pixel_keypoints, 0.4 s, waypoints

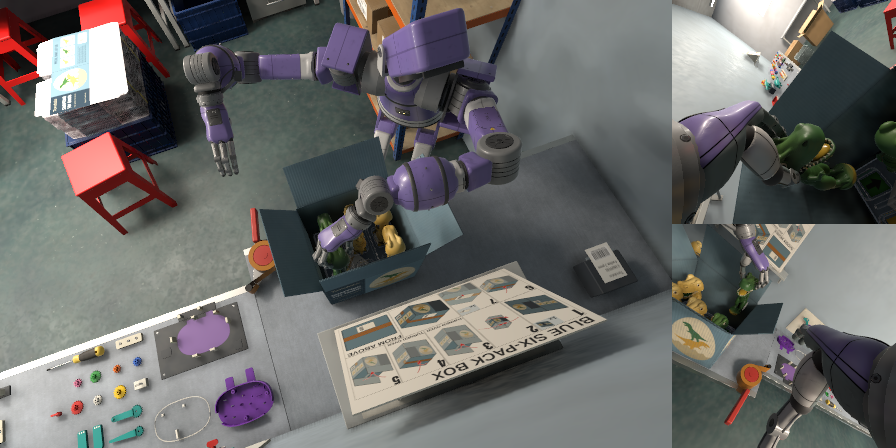R -289 -203 1051, 2 48 88, 22 85 -47, 96, tips 15 -36 106, 21 130 107, 4 130 109, -13 131 104. L -3 81 989, 5 65 76, 94 -29 18, 48, tips 14 -11 125, 21 -71 126, 3 -76 125, -13 -68 121. Base. Camera 2097, -8 -34 -94

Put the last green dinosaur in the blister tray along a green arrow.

R384344500t500500500i500501500m500500500r500500499 L498520605509555594492562598t501477497i499514496m501507498r500502499 B500500500
